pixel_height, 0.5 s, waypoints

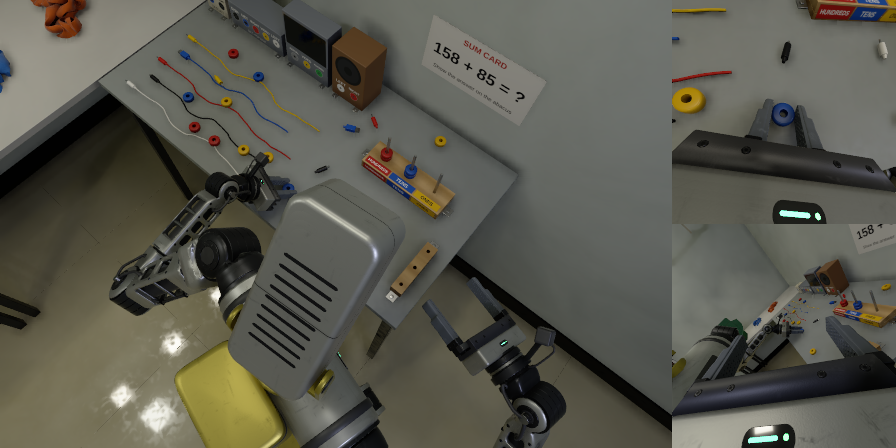R 207 772 203, -53 7 85, 78 44 45, 110. L -119 1074 575, 65 67 36, 49 0 -87, 31. Base. Camera 1092, 1 92 40, 100 -1 0

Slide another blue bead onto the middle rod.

L296178060500503500490 B500500500
